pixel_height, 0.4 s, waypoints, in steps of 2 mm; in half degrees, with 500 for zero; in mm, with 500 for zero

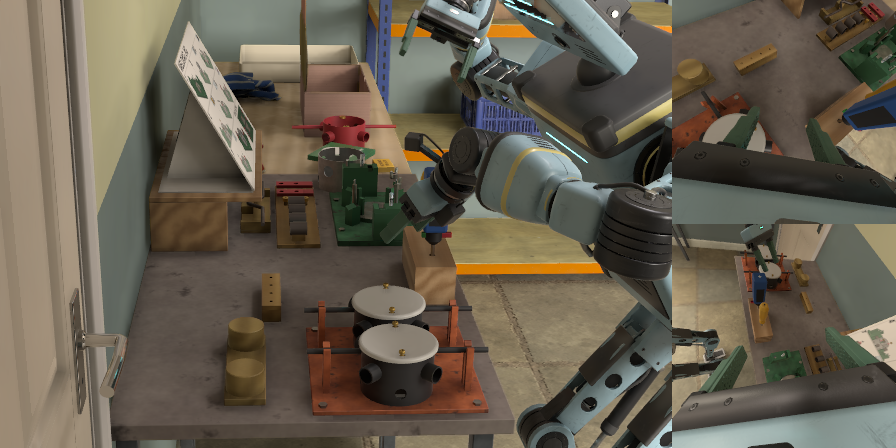R 192 460 2009, -31 64 -70, -92 -40 4, 110. L 121 638 1609, -48 76 45, 69 1 72, 66. Camera 1630, 1 37 93, 100 -2 0

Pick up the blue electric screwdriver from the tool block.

R433061585 L426211503512555507500
